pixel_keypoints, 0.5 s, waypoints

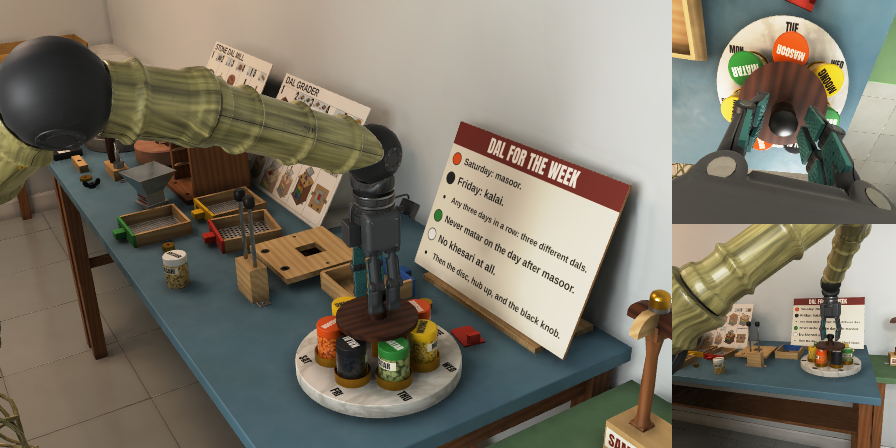R 64 108 1238, 5 91 40, 35 36 -86, 50. Base. Camera 757, -4 -91 -41

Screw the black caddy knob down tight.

R538497500536590492543609509 B500500500
